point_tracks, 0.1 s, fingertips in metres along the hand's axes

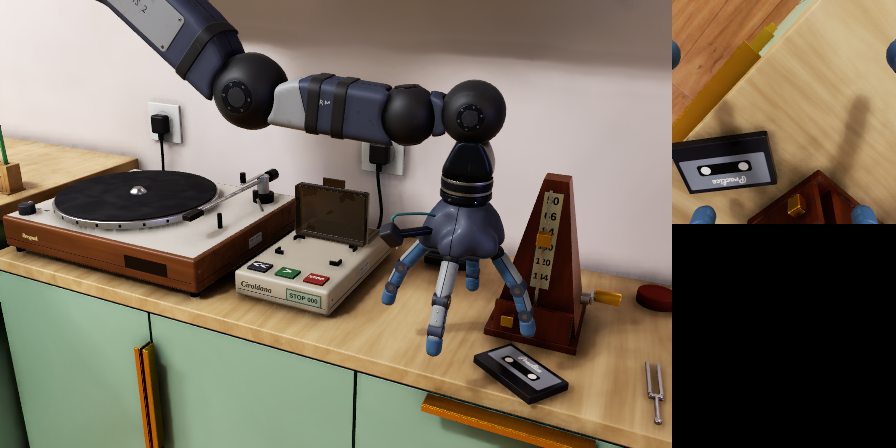R 150 110 796, -1 93 36, 43 -32 84, 150, tips 0 -89 145, 88 0 145, 0 89 145, -89 0 145. Base. Camera 460, 1 -93 -36
0: (462.0, 221.5, 0.753)
1: (433.8, 343.1, 0.725)
2: (470.6, 283.2, 0.868)
3 thumb: (0.000, -0.089, 0.145)
4 index: (0.088, 0.000, 0.145)
5 middle: (0.000, 0.089, 0.145)
6 ring: (-0.089, 0.000, 0.145)
base: (0.000, 0.000, 0.000)

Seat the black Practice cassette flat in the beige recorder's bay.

0: (461.2, 230.0, 0.757)
1: (433.1, 351.3, 0.729)
2: (469.9, 290.3, 0.872)
4 index: (0.089, 0.000, 0.145)
5 middle: (0.000, 0.089, 0.146)
